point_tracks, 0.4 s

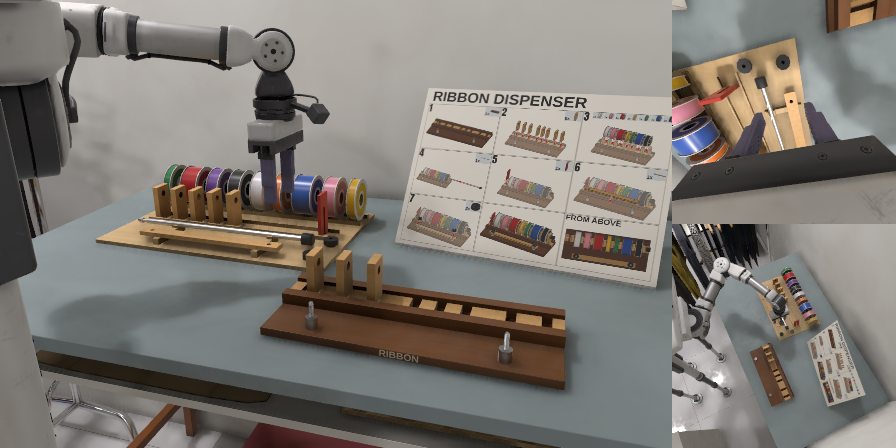R -94 -56 945, 2 94 33, -34 32 -88, 56. Base. Camera 383, -2 -94 -33
0: (274.8, 117.0, 0.905)
1: (288.0, 183.7, 0.978)
2: (268.4, 195.6, 0.911)
base: (0.000, 0.000, 0.000)

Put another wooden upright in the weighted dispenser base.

0: (244.8, 110.0, 0.984)
1: (259.0, 172.0, 1.058)
2: (239.1, 182.3, 0.991)
